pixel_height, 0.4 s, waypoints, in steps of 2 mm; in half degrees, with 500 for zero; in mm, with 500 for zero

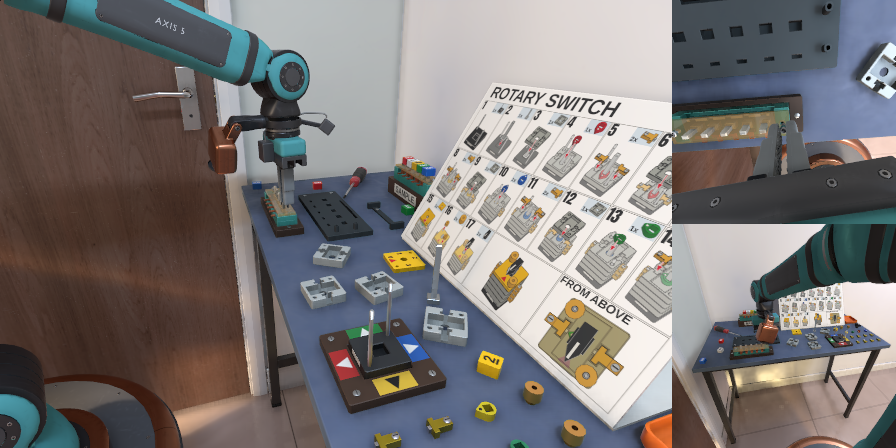R -97 267 736, 1 100 0, 44 -1 -90, 8. Camera 1119, 0 40 91, 100 0 0

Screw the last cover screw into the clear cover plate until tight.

R284196425501499501493
